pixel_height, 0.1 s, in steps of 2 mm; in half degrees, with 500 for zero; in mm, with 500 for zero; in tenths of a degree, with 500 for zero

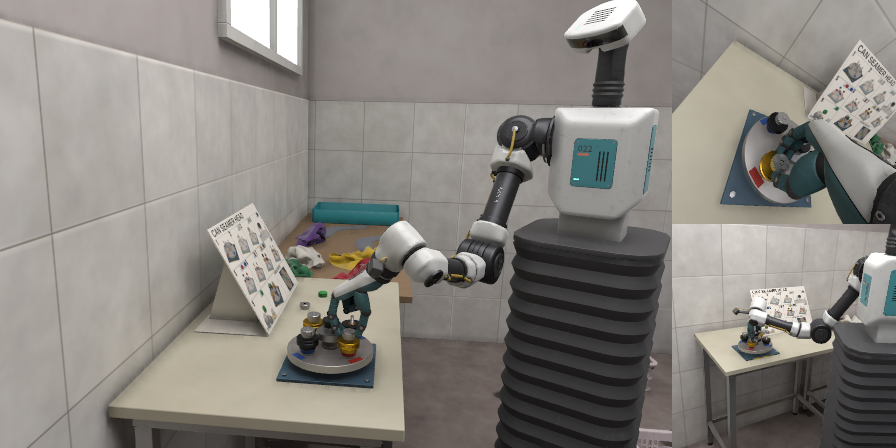R 39 431 1001, 2 100 -1, -91 2 41, 23, tips 15 29 124, 24 67 125, 6 66 125, -10 42 56, -22 42 51. Base. Camera 1379, 0 20 98, 100 -2 0

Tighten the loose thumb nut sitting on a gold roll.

R348330474502558501485t502509498i499497499m500496499r500501499l500500500 B500500500
